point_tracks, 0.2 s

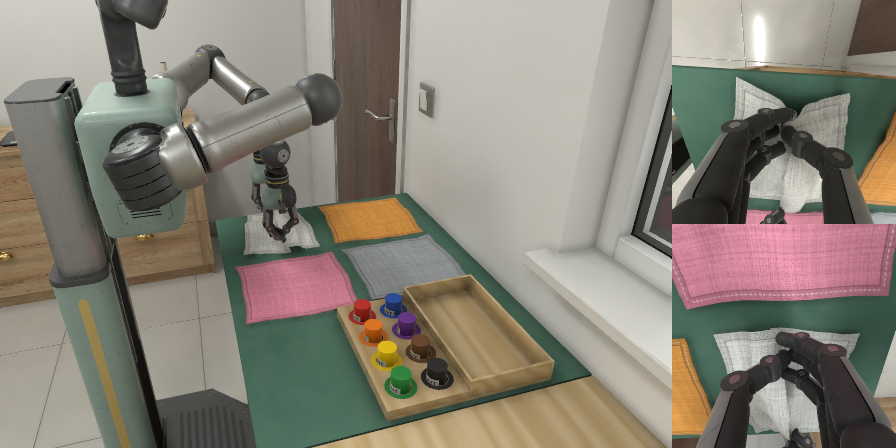R -147 27 1412, 2 89 46, -96 14 -23, 0, tips 0 -1 141, 23 0 143, 0 11 147, -23 0 143. L -203 -54 1572, 4 89 46, 96 -15 21, 0, tips 0 6 142, 23 -1 144, 0 -12 148, -23 -3 144. Base. Camera 721, -2 -89 -46
0: (277.6, 192.5, 1.356)
1: (284.5, 232.3, 1.414)
2: (277.3, 233.4, 1.409)
3: (0.000, -0.001, 0.141)
4: (0.023, 0.000, 0.143)
5: (0.000, 0.011, 0.147)
6: (-0.023, 0.000, 0.143)
10: (264.1, 168.3, 1.516)
11: (271.3, 204.8, 1.574)
12: (264.7, 205.8, 1.570)
13: (0.000, 0.006, 0.142)
14: (0.023, -0.001, 0.144)
15: (0.000, -0.012, 0.148)
16: (-0.023, -0.003, 0.144)
base: (0.000, 0.000, 0.000)

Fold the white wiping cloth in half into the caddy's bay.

0: (277.6, 192.1, 1.356)
1: (284.5, 231.9, 1.413)
2: (277.2, 233.0, 1.409)
3: (0.000, -0.007, 0.143)
4: (0.023, 0.006, 0.146)
5: (0.000, 0.007, 0.146)
6: (-0.023, 0.006, 0.146)
10: (264.1, 167.7, 1.516)
11: (271.2, 204.3, 1.573)
12: (264.7, 205.2, 1.569)
13: (0.000, -0.003, 0.138)
14: (0.023, 0.000, 0.144)
15: (0.000, 0.001, 0.143)
16: (-0.023, 0.000, 0.143)
